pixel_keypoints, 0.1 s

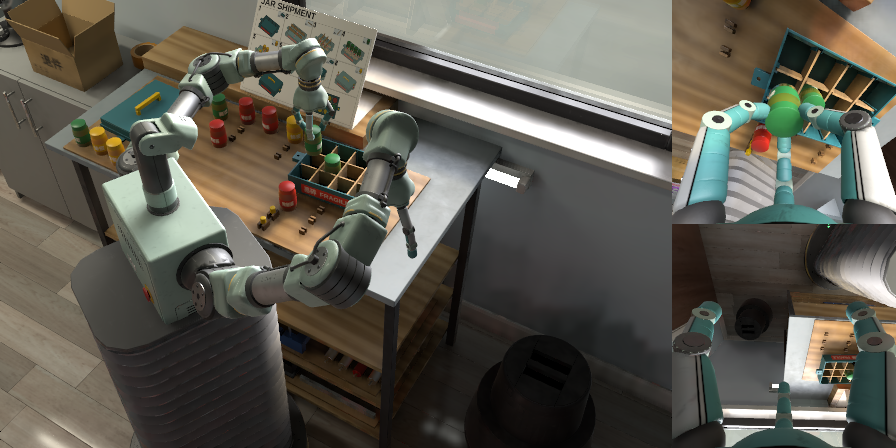R 104 4 1478, 2 69 72, -53 -60 60, 142, tips 0 -82 147, 71 41 147, -71 41 147. L -65 -261 2046, 2 69 72, 91 -32 27, 37, tips 0 27 145, 23 -13 145, -23 -13 145. Base. Camera 2340, -2 -70 -72

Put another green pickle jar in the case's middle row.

R553436500574539500528466500 L474318511483367509469374511t500477489i474516484m527517484 B500500500
